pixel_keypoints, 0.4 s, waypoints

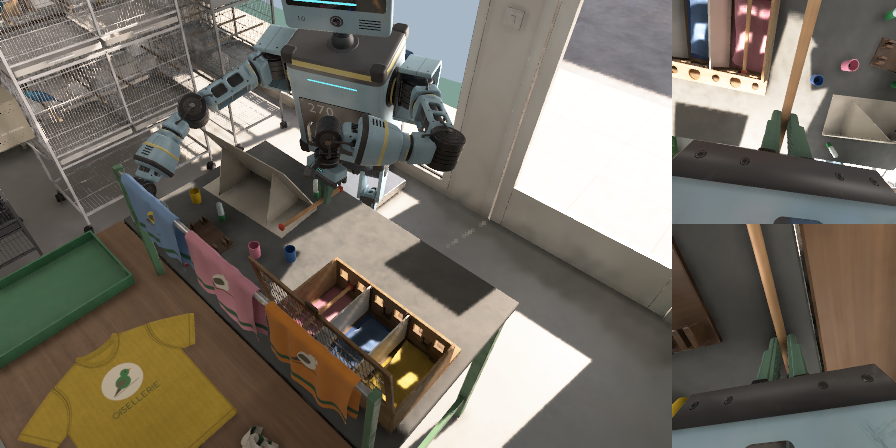R -611 44 1670, 4 74 68, -73 49 -49, 11. L -32 -75 1356, -6 74 67, -71 -51 49, 11. Base. Camera 1242, 0 -70 -72

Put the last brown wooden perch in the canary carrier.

R312471490325509489320513492 L490407500485456498491462502 B500500500
